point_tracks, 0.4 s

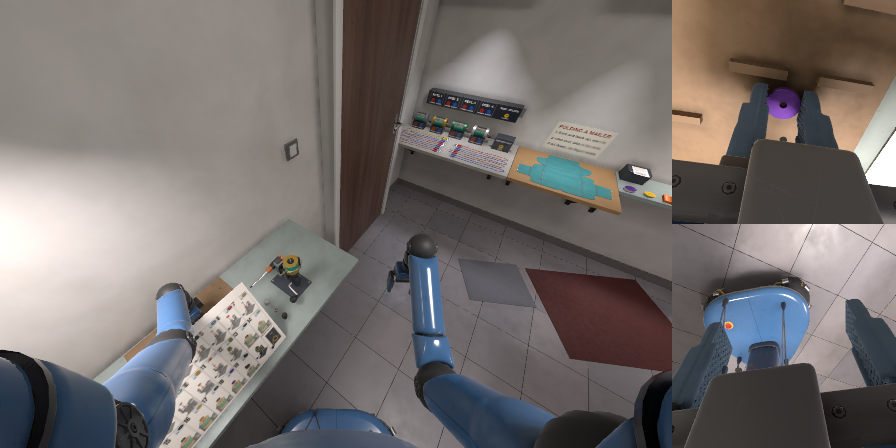R 235 218 798, 0 69 72, 100 2 -2, 94. L -539 383 920, 0 68 73, 81 43 -40, 27. Base. Camera 962, 0 -69 -73
0: (411.7, 267.1, 0.711)
1: (386.7, 286.0, 0.799)
2: (420.0, 286.7, 0.797)
10: (184.7, 306.8, 0.833)
11: (202.4, 323.1, 0.911)
12: (195.7, 316.1, 0.930)
base: (0.000, 0.000, 0.000)

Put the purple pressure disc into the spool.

0: (411.9, 267.2, 0.711)
1: (386.8, 286.1, 0.799)
2: (420.2, 286.7, 0.797)
10: (192.9, 287.7, 0.814)
11: (210.0, 305.4, 0.894)
12: (203.3, 300.1, 0.908)
